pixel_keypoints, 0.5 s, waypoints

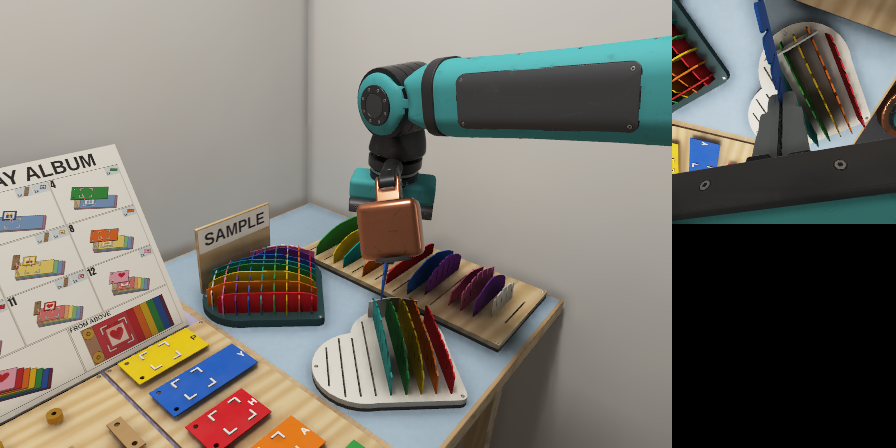R 74 43 719, -2 87 49, 98 11 -16, 1. Base. Camera 482, 3 -90 -44

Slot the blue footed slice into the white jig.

R547522390534638399546637406 B500500500
